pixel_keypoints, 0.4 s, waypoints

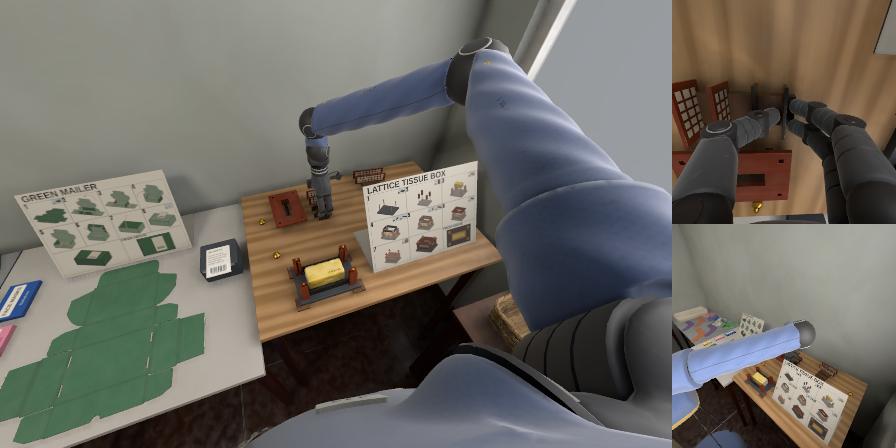R -54 -57 1011, 2 71 70, 32 66 -68, 11, tips 0 -17 176, 15 16 178, -15 16 178. Base. Head -19 48. Camera 1587, 0 -67 -75

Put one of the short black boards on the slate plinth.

R484442502486476497487481505t500506501i500492501m500491500 B500500500
